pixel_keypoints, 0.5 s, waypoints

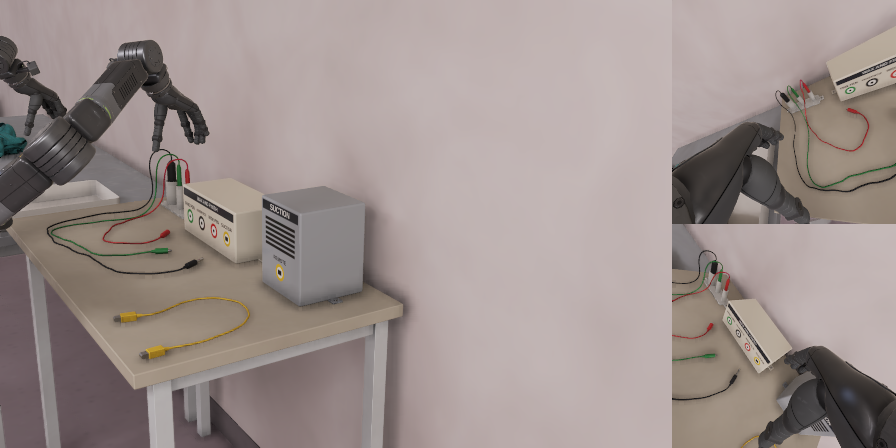R -362 -184 1734, -2 95 31, 54 -24 80, 96, tips 15 -12 123, 21 106 124, 4 106 125, -13 107 122, -28 104 102. L -760 -252 2026, -2 95 30, -54 24 -81, 96, tips 15 12 123, 21 -106 124, 4 -106 125, -13 -107 122, -28 -104 102. Base. Camera 702, 2 -95 -31

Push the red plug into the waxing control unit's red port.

R337298497321384498357372498 L208286498193361498230351498 B512518472
